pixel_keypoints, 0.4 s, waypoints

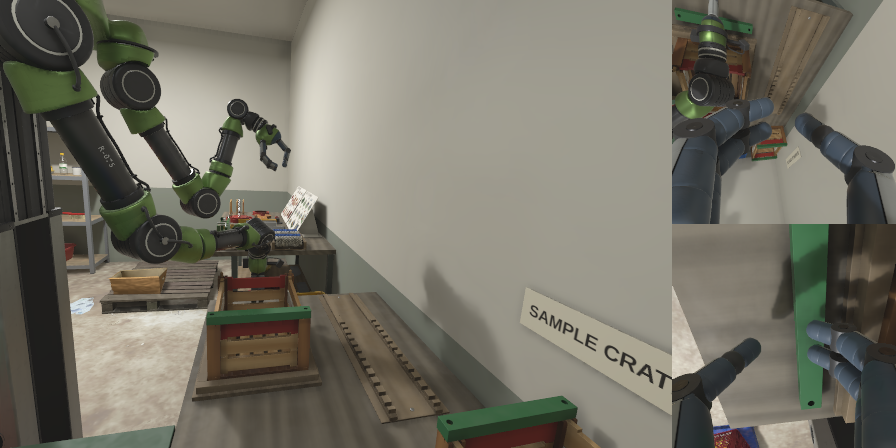R -260 241 1089, -4 99 13, 26 13 -96, 38, tips 0 -28 145, 12 27 147, -12 27 147. L -199 -209 1156, 37 92 -17, 87 -28 41, 18, tips 0 18 145, 12 -17 146, -12 -17 146. Base. Camera 490, 6 -98 -18

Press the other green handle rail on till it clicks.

R421558509421607508421616509t500500500i500500500m500500500 L432365500450408502436411498t500500500i500500500m500500500 B500499500
